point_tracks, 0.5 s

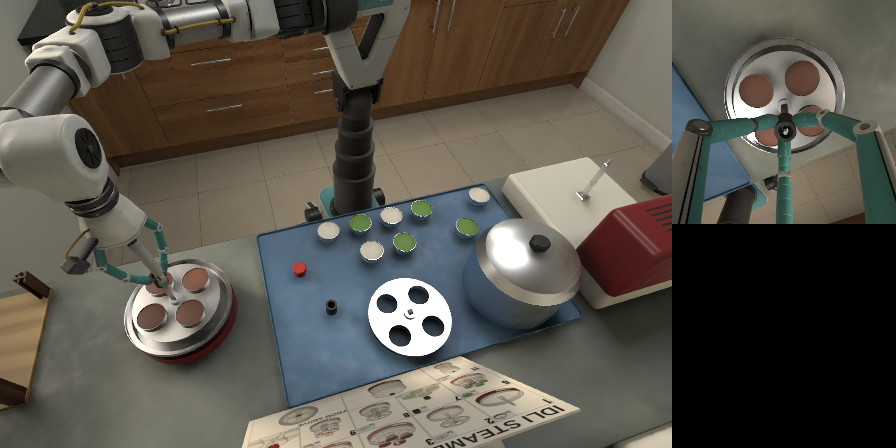R -319 95 644, 1 61 79, -77 -50 40, 18, tips 0 -14 199, 14 9 199, -14 9 199. Base. Camera 734, -1 -62 -79
0: (125.2, 237.0, 0.549)
1: (162.8, 282.0, 0.637)
2: (150.6, 270.1, 0.652)
3: (0.000, -0.014, 0.199)
4: (0.014, 0.009, 0.199)
5: (-0.014, 0.009, 0.199)
base: (0.000, 0.000, 0.000)

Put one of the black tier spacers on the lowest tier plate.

0: (142.7, 257.9, 0.599)
1: (172.9, 295.3, 0.688)
2: (165.8, 288.4, 0.698)
3: (0.000, -0.007, 0.197)
4: (0.004, 0.004, 0.196)
5: (-0.003, 0.002, 0.195)
